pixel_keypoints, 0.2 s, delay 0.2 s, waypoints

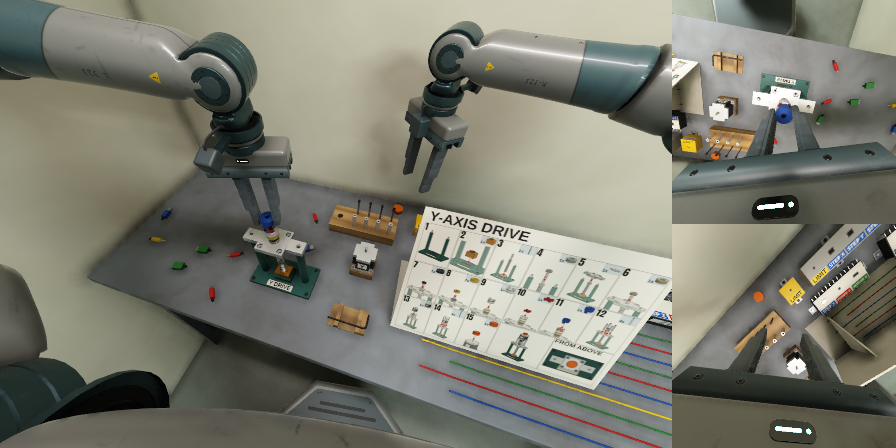R 193 -111 600, 0 64 77, 36 72 -60, 61. L -137 -13 497, 0 64 77, -100 0 0, 28. Base. Head 9 50. Camera 1397, 0 -64 -77

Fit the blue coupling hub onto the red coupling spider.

R593361502570415501588446500 L416418508427490507437490507 B500500500 E500499
